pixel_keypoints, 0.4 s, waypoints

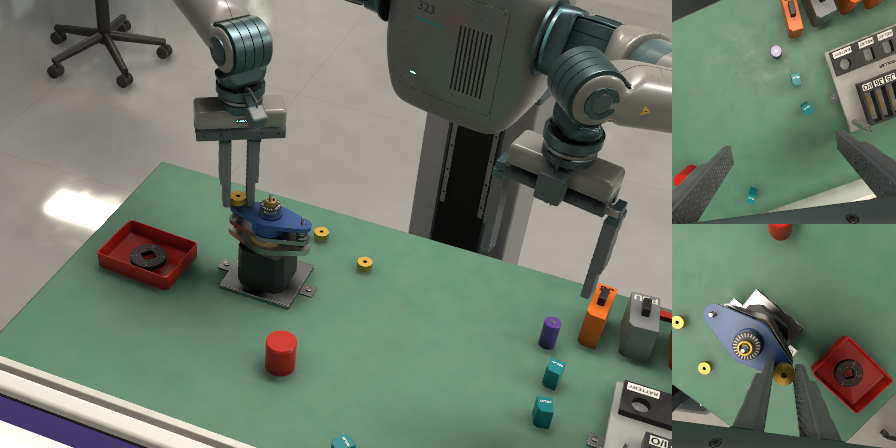R -150 -42 1498, -8 78 62, -98 6 -20, 25. L 257 50 1243, -8 78 62, 83 40 -40, 128. Camera 1051, 8 -78 -62

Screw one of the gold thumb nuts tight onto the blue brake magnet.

R403359500406462493398453507 L721443500754593500648523500
